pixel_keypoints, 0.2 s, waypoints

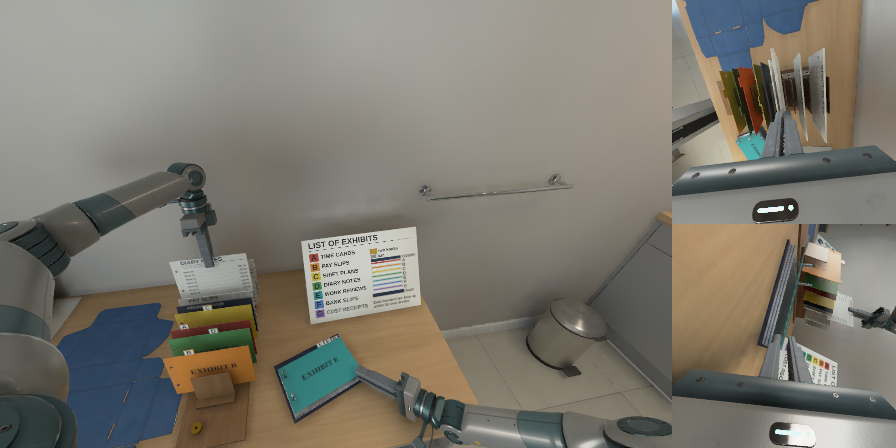R 74 433 774, -83 -13 55, -19 -85 -49, 13. L -376 114 797, 4 91 41, -16 -40 90, 3. Base. Camera 852, 0 -81 -59

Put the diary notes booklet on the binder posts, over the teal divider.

R579746501539724504537711497 L363483461376540450374543458 B500500500
